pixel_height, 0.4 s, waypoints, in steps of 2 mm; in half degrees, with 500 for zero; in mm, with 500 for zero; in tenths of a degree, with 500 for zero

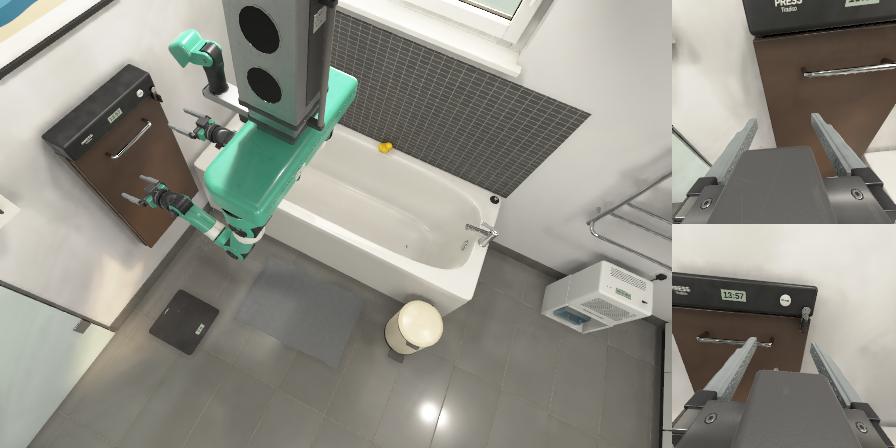R -486 1088 978, -90 7 44, 44 0 90, 79. L -621 1181 720, -85 29 45, 47 0 88, 80. Base. Camera 2285, 9 89 45, 99 -10 0

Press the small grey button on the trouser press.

done
